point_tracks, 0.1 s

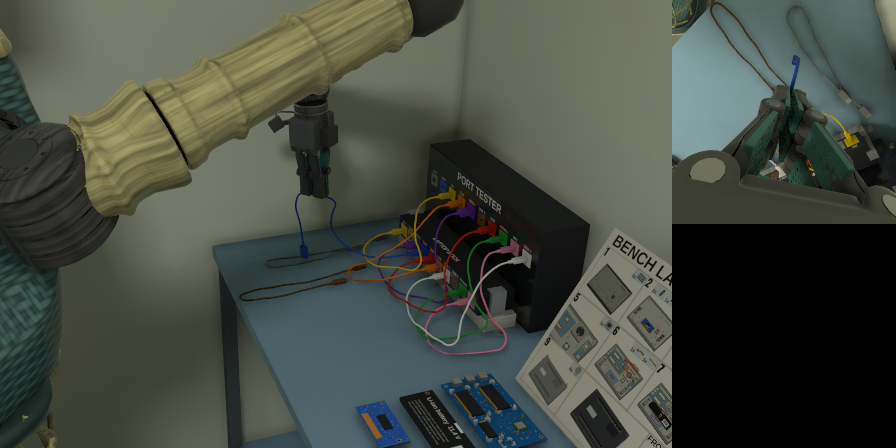R -42 -71 1617, 3 90 43, 52 -38 76, 2. Base. Camera 862, 2 -89 -45
0: (310.9, 127.2, 1.565)
1: (310.3, 188.2, 1.608)
2: (316.5, 184.2, 1.625)
base: (0.000, 0.000, 0.000)

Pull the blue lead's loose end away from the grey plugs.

0: (310.8, 127.3, 1.565)
1: (310.6, 188.0, 1.609)
2: (316.2, 184.4, 1.624)
